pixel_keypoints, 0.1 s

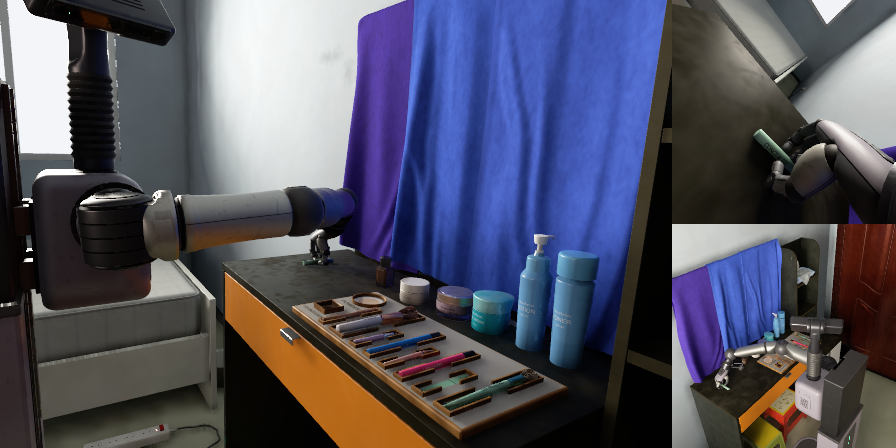R -44 107 1177, -4 98 18, -45 -17 88, 6, tips 15 26 90, 15 53 91, 6 36 63, -8 34 55. Base. Camera 1061, 3 -98 -18

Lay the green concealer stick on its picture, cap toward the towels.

R484492500483561503481559497t500501500i500496500m500500499r500500500
